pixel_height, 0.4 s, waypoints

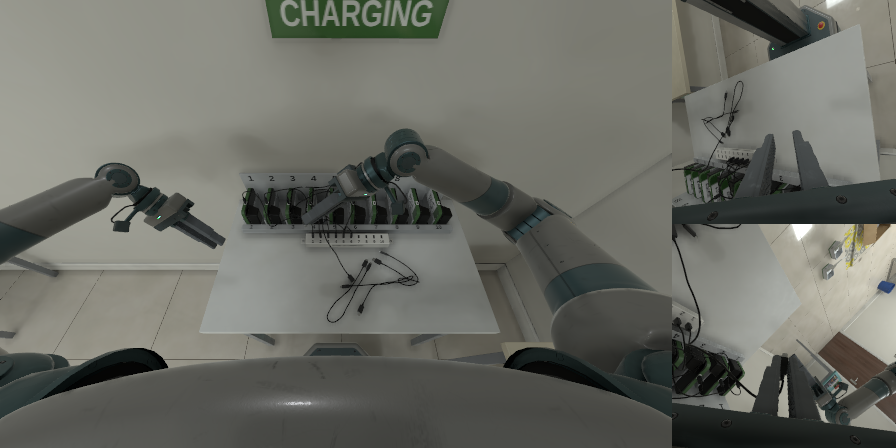R -62 449 318, -74 66 -11, -49 -65 -58, 11. L -352 582 326, 55 82 -15, -83 55 0, 27. Base. Head 0 56. Camera 804, 0 83 56, 100 0 0

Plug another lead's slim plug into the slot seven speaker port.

R303189454546453511489 B500500500
